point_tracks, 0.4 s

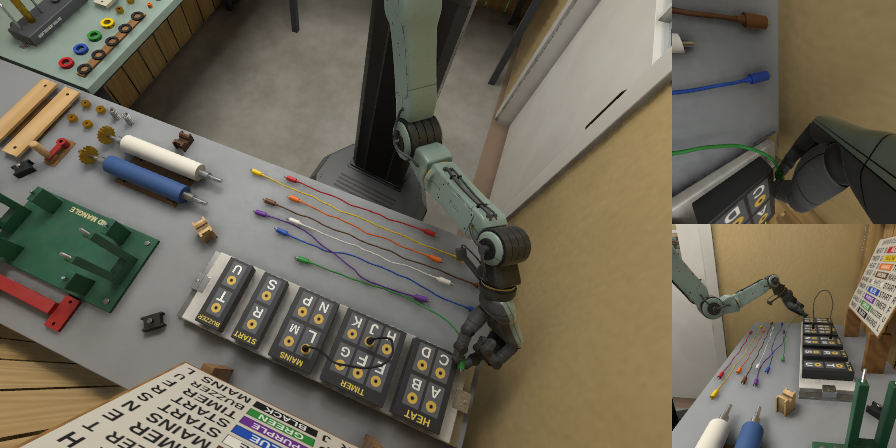R 268 282 727, -58 80 16, 80 52 31, 0, tips 20 43 148, 21 72 150, 8 53 84, -14 49 74. Base. Camera 852, 2 -41 -91
0: (500.6, 314.3, 0.708)
1: (459.8, 355.9, 0.724)
2: (466.4, 359.8, 0.730)
3: (0.020, 0.043, 0.148)
4: (0.021, 0.072, 0.150)
5: (0.008, 0.053, 0.084)
6: (-0.014, 0.049, 0.074)
base: (0.000, 0.000, 0.000)

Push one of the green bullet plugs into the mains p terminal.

0: (498.5, 299.7, 0.684)
1: (453.3, 337.0, 0.721)
2: (460.5, 341.6, 0.725)
3: (0.021, 0.051, 0.147)
4: (0.022, 0.065, 0.148)
5: (0.008, 0.053, 0.079)
6: (-0.014, 0.050, 0.070)
